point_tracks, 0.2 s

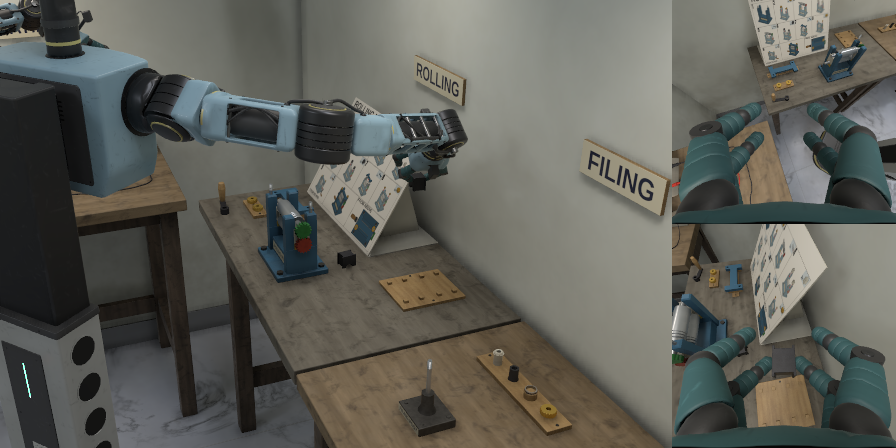R 176 -118 1674, -14 25 96, 98 -9 17, 57, tips 19 -37 131, 19 37 131, -19 18 130, -19 -19 130. L -565 -384 1929, 77 57 29, 2 43 -90, 47, tips 19 32 131, 19 -31 131, -19 -31 131, -19 31 131. Base. Camera 1681, 0 -90 -44
0: (430.9, 149.1, 1.559)
1: (399.1, 169.7, 1.667)
2: (433.6, 166.9, 1.680)
3: (0.019, -0.037, 0.131)
4: (0.019, 0.037, 0.131)
5: (-0.019, 0.018, 0.130)
6: (-0.019, -0.019, 0.130)
10: (66.3, 38.3, 1.894)
11: (104.9, 72.5, 1.899)
12: (111.4, 65.7, 1.959)
13: (0.019, 0.032, 0.131)
14: (0.019, -0.031, 0.131)
15: (-0.019, -0.031, 0.131)
16: (-0.019, 0.031, 0.131)
base: (0.000, 0.000, 0.000)

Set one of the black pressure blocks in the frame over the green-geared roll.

0: (431.4, 149.2, 1.558)
1: (399.4, 169.7, 1.666)
2: (434.1, 167.0, 1.679)
5: (-0.019, -0.002, 0.121)
6: (-0.019, 0.002, 0.121)
10: (66.5, 38.1, 1.893)
11: (105.1, 72.4, 1.898)
12: (111.6, 65.6, 1.958)
14: (0.019, -0.032, 0.131)
15: (-0.019, -0.032, 0.131)
16: (-0.019, 0.032, 0.131)
base: (-0.002, 0.005, -0.078)
